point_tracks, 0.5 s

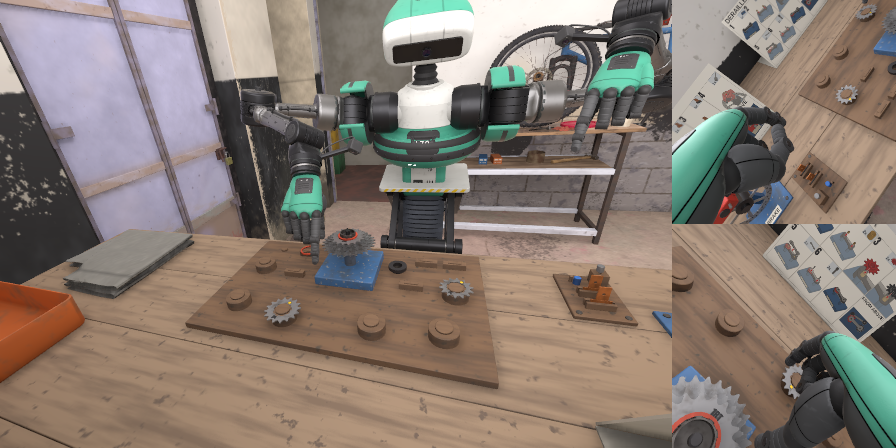R -35 41 613, 11 90 41, -8 42 -90, 56, tips 15 -2 124, 15 96 126, 6 44 74, -10 40 66, -21 39 60. L 451 -150 542, 9 90 43, 67 -38 64, 0, tips 33 -78 94, 29 -110 122, 6 -40 64, -10 -38 59, -22 -37 54. Base. Camera 421, -10 -90 -43
0: (308.5, 186.1, 0.563)
1: (319.9, 234.7, 0.647)
2: (314.7, 253.3, 0.578)
3: (0.015, -0.002, 0.124)
4: (0.015, 0.096, 0.126)
5: (0.006, 0.044, 0.074)
6: (-0.010, 0.040, 0.066)
7: (-0.021, 0.039, 0.060)
10: (610.9, 61.5, 0.490)
11: (591.3, 136.9, 0.548)
12: (589.8, 139.1, 0.536)
13: (0.033, -0.078, 0.094)
14: (0.029, -0.110, 0.122)
15: (0.006, -0.040, 0.064)
16: (-0.010, -0.038, 0.059)
17: (-0.022, -0.037, 0.054)
base: (0.000, 0.000, 0.000)

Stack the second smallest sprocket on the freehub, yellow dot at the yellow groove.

0: (272.6, 225.4, 0.525)
1: (289.7, 271.8, 0.609)
2: (278.5, 296.3, 0.540)
5: (0.006, 0.044, 0.073)
10: (611.0, 61.4, 0.490)
11: (591.4, 136.8, 0.548)
12: (589.9, 139.1, 0.536)
14: (0.029, -0.110, 0.121)
16: (-0.010, -0.037, 0.059)
